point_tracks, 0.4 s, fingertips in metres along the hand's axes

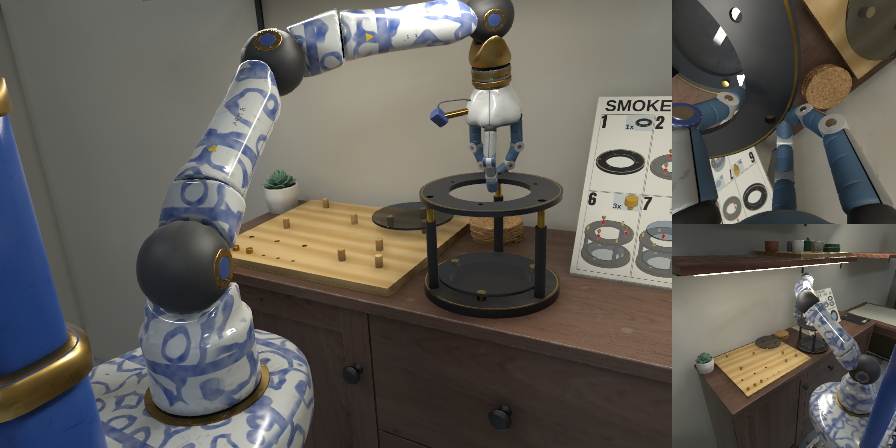R 268 -87 992, 17 87 45, 34 -48 81, 23, tips 0 -48 146, 5 3 145, -3 3 145. Base. Camera 431, -9 -94 -33
0: (491.7, 101.3, 0.937)
1: (493.6, 176.3, 0.974)
2: (496.8, 165.6, 1.009)
3 thumb: (0.000, -0.048, 0.146)
4 index: (0.005, 0.003, 0.145)
5 middle: (-0.003, 0.003, 0.145)
base: (0.000, 0.000, 0.000)

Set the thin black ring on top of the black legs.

0: (491.5, 108.3, 0.941)
1: (492.5, 185.7, 0.968)
2: (497.3, 169.7, 1.021)
3 thumb: (0.000, 0.001, 0.124)
4 index: (-0.037, -0.022, 0.085)
5 middle: (0.041, -0.023, 0.083)
